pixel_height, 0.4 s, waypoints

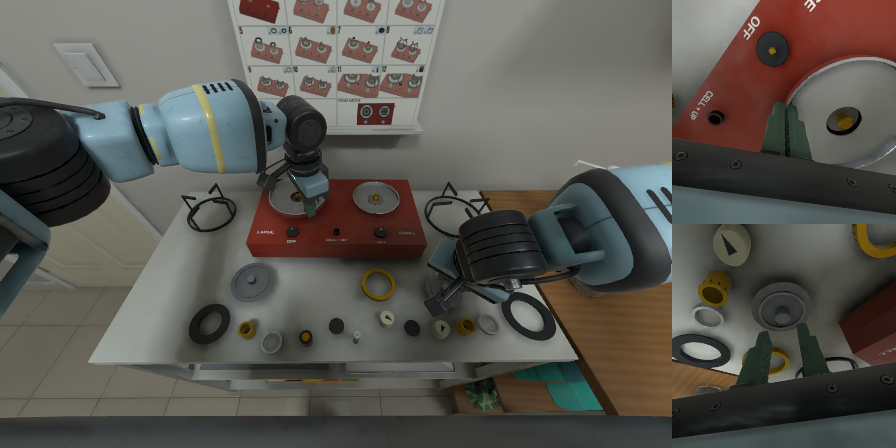R 231 415 205, 21 94 27, -79 0 61, 29. L -62 391 372, -1 100 1, -50 -1 87, 2. Base. Head 0 50. Camera 482, 0 76 64, 100 0 0

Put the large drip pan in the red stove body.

R452279067 L309212082501500500498 B500500500 E500499
